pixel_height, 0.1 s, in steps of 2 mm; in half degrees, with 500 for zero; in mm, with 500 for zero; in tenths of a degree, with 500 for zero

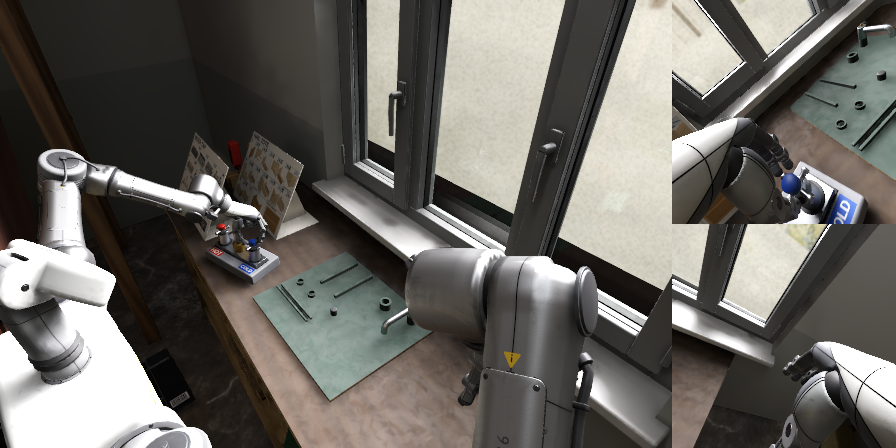R 194 466 308, 0 100 1, 96 0 27, 104, tips 9 -10 133, 25 112 135, 7 113 135, -11 113 131. L -319 778 1047, -2 100 -1, -92 -2 -39, 34, tips 14 -25 134, 26 -76 136, 6 -76 135, -11 -43 71. Base. Camera 1690, -3 57 82, 100 5 0

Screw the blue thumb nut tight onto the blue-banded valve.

R505376612 L251239456501461499499t500500500i500500500m500500500r500500500 B500500500
